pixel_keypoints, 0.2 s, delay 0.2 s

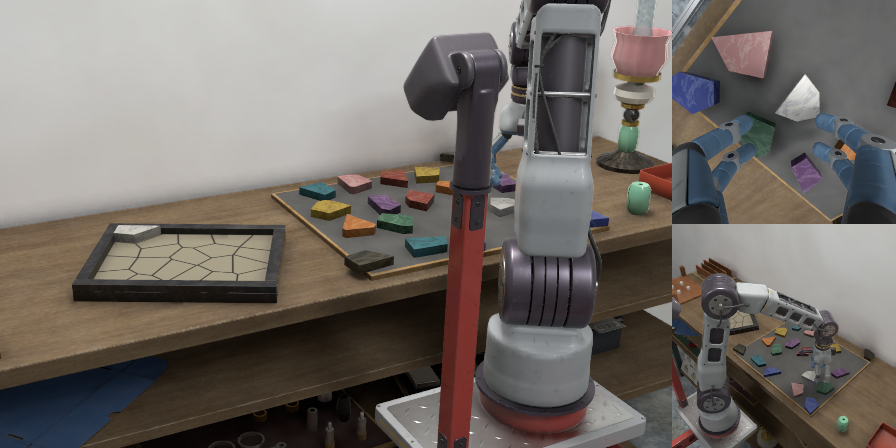R 342 -83 1676, -1 93 37, -97 -10 23, 67, tips 18 -42 143, 18 42 144, -18 41 143, -18 -42 144. Camera 620, 1 -93 -38

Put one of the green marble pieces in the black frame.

R709351511725448508682440514t500501500i500499500m500500500r500501500
